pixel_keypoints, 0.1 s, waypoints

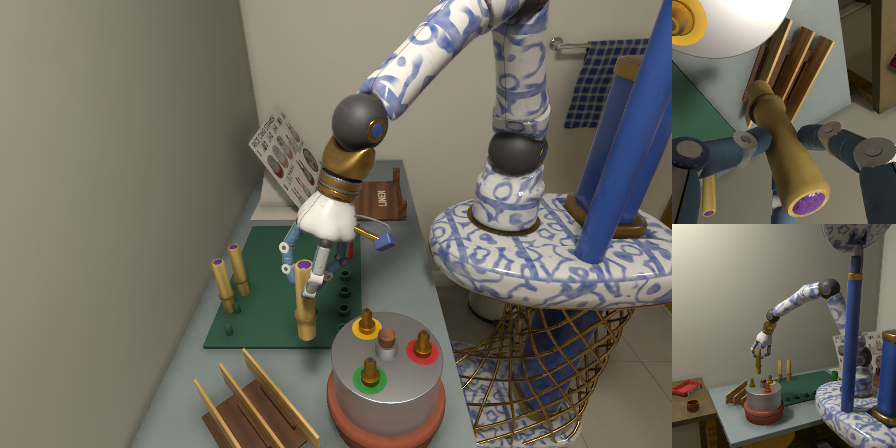R -45 91 589, -30 89 34, -78 -3 -63, 24, tips 0 -19 145, 18 9 146, -18 10 146. Camera 692, -5 -84 -54

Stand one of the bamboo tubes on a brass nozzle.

R521468413509586405494592413t500510496i482494491m518494492
